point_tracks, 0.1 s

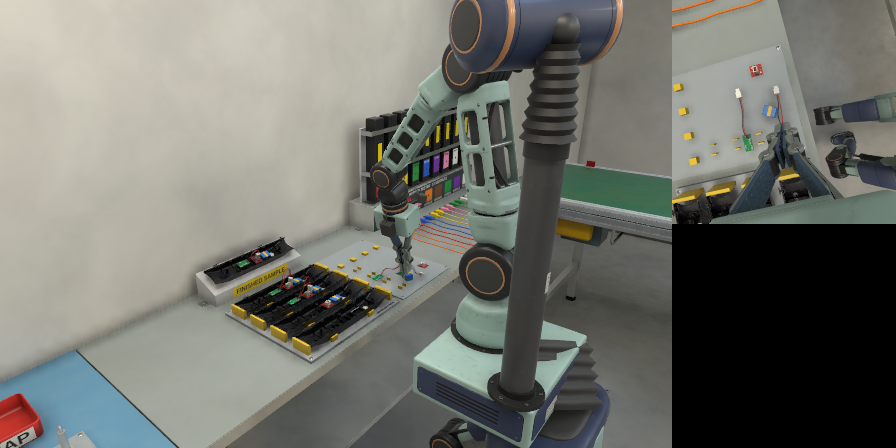R 181 107 1278, 21 81 55, 75 23 -63, 0. Base. Camera 1448, -3 -93 -37
0: (397.9, 227.0, 1.212)
1: (401.3, 263.0, 1.284)
2: (407.7, 265.2, 1.271)
base: (0.000, 0.000, 0.000)

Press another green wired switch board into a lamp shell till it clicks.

0: (396.5, 210.1, 1.194)
1: (400.0, 247.6, 1.266)
2: (406.5, 249.6, 1.254)
